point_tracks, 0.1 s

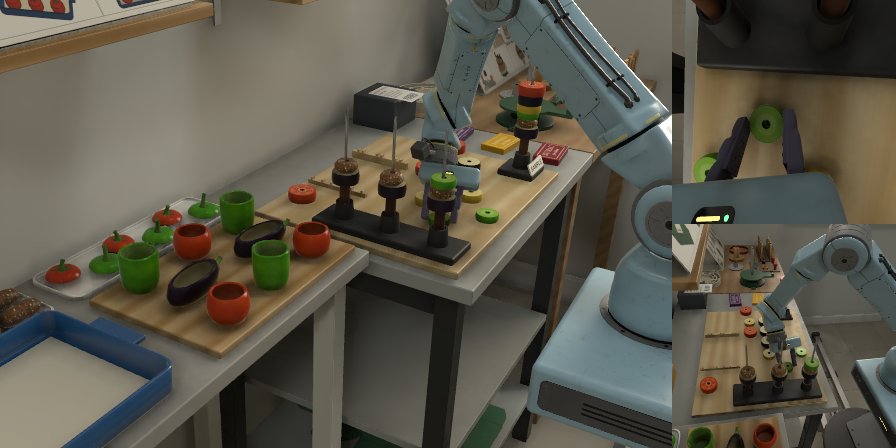R 163 -20 1408, -19 97 -17, -96 -14 25, 39. Camera 636, 2 -90 -45
0: (439.3, 146.8, 1.429)
1: (444.3, 213.8, 1.400)
2: (411.5, 209.2, 1.415)

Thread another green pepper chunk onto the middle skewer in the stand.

0: (439.0, 141.0, 1.424)
1: (442.6, 207.9, 1.396)
2: (412.5, 203.7, 1.410)
